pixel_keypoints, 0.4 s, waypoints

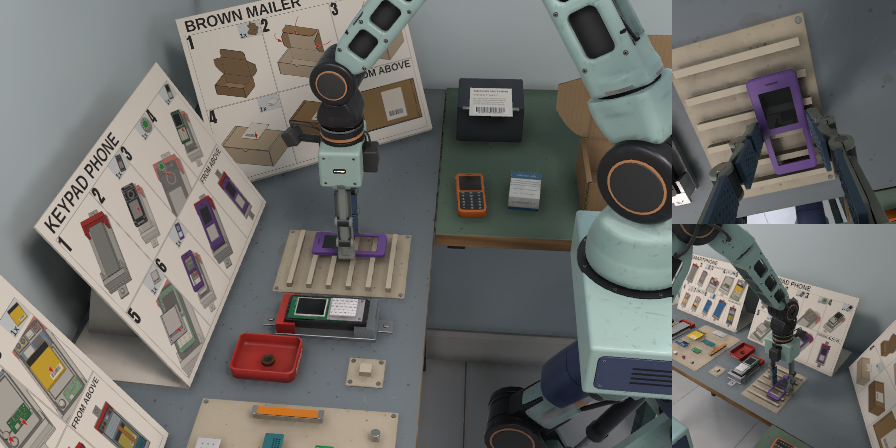R 20 16 1342, 6 79 61, 13 -62 78, 51. Camera 870, -5 -79 -61

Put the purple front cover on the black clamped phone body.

R506407484508520488512485481
